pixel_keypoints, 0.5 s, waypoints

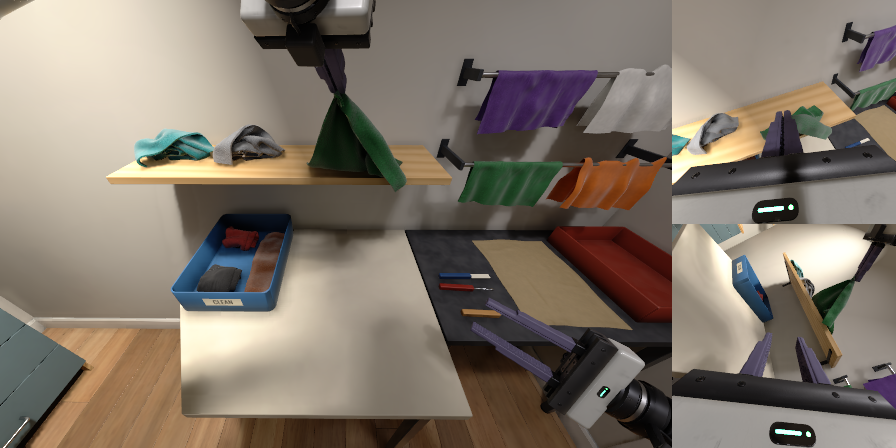R 278 173 414, -74 -42 53, 34 -91 -24, 45. L 2 -233 369, 21 -9 97, 97 15 -20, 3. Base. Head 0 38. Camera 576, 0 -79 -61

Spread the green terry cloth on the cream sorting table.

R731710501 L450202279488306359477306357
